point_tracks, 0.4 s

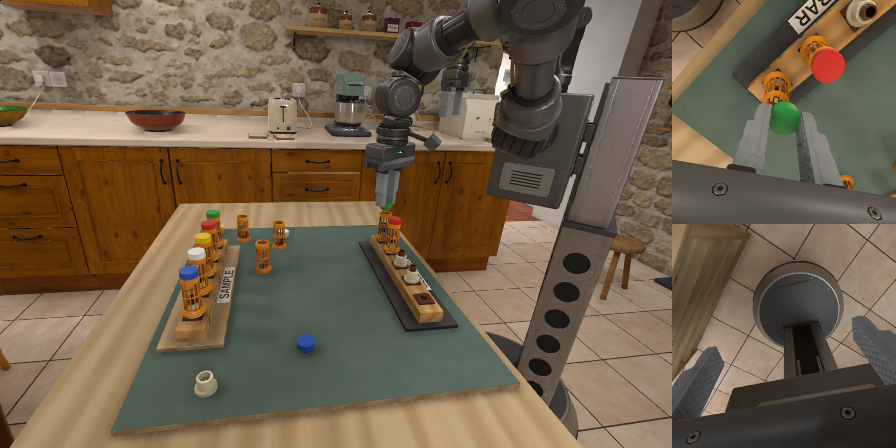R 358 -352 1096, -5 92 38, 58 -29 76, 110. L 107 -53 753, -5 92 38, -71 23 -67, 23. Base. Camera 1222, 5 -92 -38
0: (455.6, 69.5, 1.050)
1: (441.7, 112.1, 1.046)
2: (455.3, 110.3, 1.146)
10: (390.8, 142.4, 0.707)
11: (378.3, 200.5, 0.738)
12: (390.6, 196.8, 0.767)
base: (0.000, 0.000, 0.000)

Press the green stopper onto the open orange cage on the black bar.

0: (455.6, 69.4, 1.050)
1: (441.7, 112.0, 1.046)
2: (455.2, 110.3, 1.146)
10: (392.1, 142.8, 0.714)
11: (383.1, 199.4, 0.753)
12: (388.8, 197.6, 0.766)
